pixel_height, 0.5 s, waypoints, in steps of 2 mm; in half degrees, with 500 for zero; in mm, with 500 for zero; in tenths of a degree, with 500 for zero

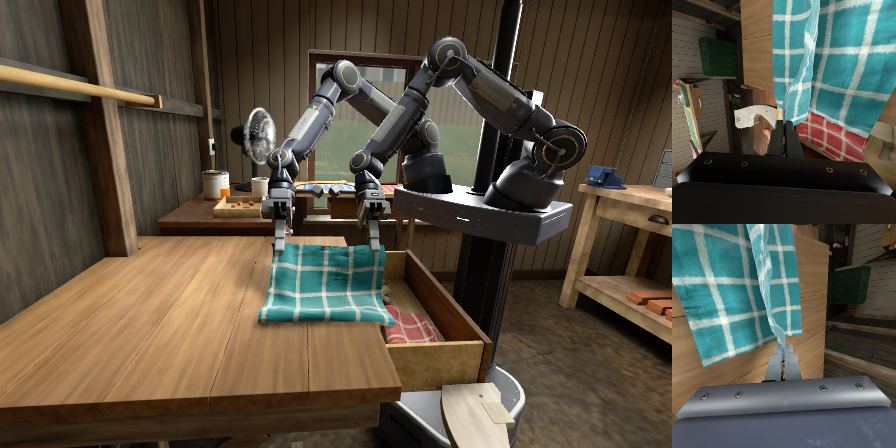R -116 253 655, 6 74 -67, 8 -67 -74, 2. L 96 251 670, 6 73 -68, -7 68 73, 2. Base. Camera 1156, 1 28 96, 100 -4 0

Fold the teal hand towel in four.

R280253439500500500498 L370253440501499500498 B500500500
